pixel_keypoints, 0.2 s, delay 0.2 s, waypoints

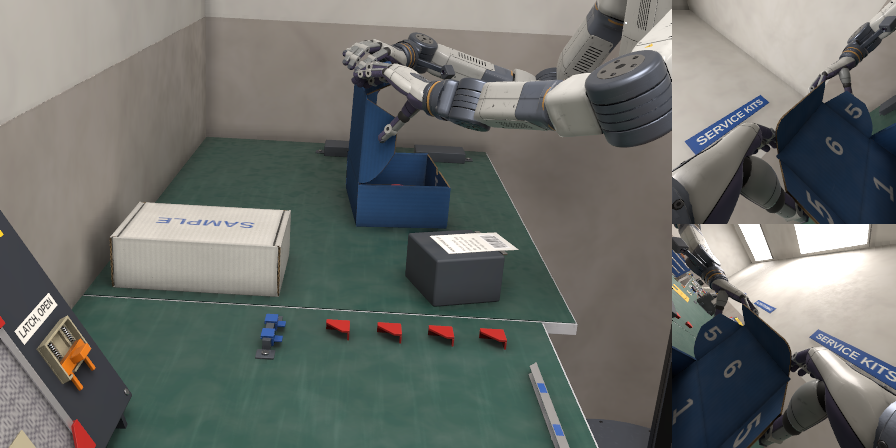R 53 -286 1729, -62 73 -30, -20 -51 -84, 94, tips 15 -7 124, 21 101 125, 4 102 125, -13 101 122, -28 101 104. L 70 -204 1497, -67 41 62, 27 91 -30, 94, tips 14 8 124, 21 -101 125, 4 -101 125, -13 -102 121, -28 -101 104. Camera 520, 5 -94 -33

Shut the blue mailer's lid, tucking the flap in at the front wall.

R575237487544323489535266485t500500500i499501500m500500500r500500500 L601271518561362518543284516t501499501r500500500l500500500
